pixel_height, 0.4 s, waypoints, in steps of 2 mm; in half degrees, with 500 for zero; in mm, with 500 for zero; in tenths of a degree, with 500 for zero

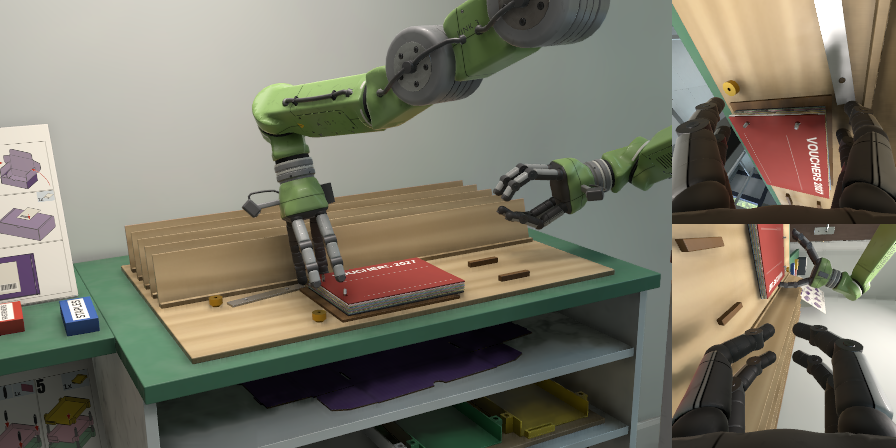R 285 326 1347, -96 21 -17, -20 -98 -9, 19, tips 18 -17 147, 18 17 147, -18 17 147, -18 -18 147. L -36 388 1170, 20 95 -25, -18 29 94, 126, tips 18 74 147, 18 -74 147, -18 -74 147, -18 74 147. Base. Camera 1257, -1 25 97, 100 3 0

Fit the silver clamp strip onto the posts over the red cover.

R506202465500500500501t500500499i500500500m500500500r500500500 L313265442501500500500t500499500i500500500m500500500r500500500 B500500500
